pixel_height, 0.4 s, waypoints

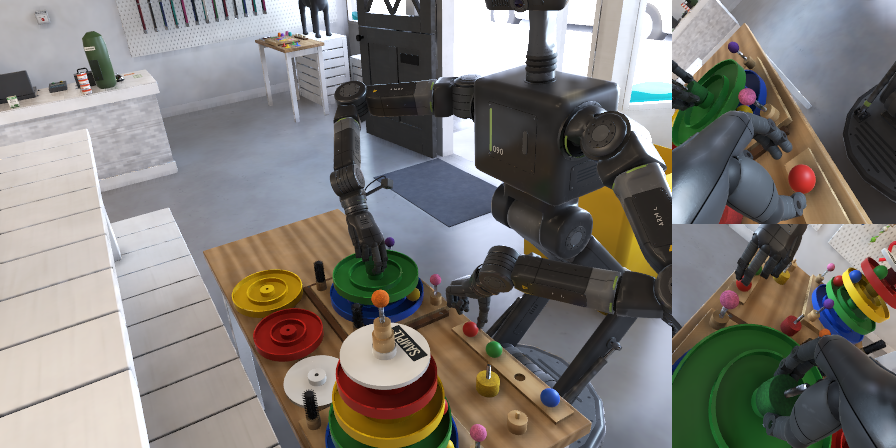R 23 727 1106, -1 100 1, 34 1 -94, 36, tips 16 20 124, 24 71 125, 6 71 125, -10 43 56, -22 42 51. L 232 783 939, 0 100 0, 40 0 -92, 47, tips 15 -16 124, 24 -78 125, 6 -78 125, -10 -40 66, -21 -39 59. Base. Camera 845, -5 48 88, 99 10 0

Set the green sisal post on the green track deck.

R373263117500555500485t502521495i499489497m500489496r500500500l500500500 L470315062500500500501t500500500i500500500m500500500r500500500l500500500 B500500500
